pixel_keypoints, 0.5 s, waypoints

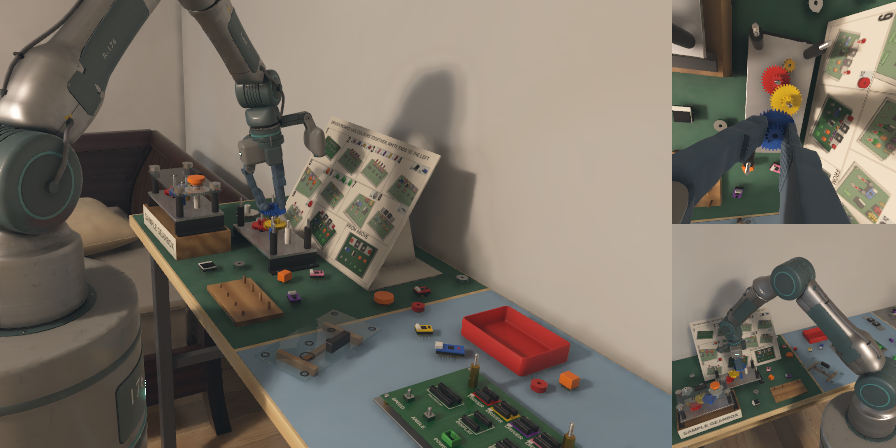R -126 -45 1381, 12 91 40, 93 -24 28, 22. Base. Camera 1363, 5 -94 -35

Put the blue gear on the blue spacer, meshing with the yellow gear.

R432395502433477503448471502 B500500500
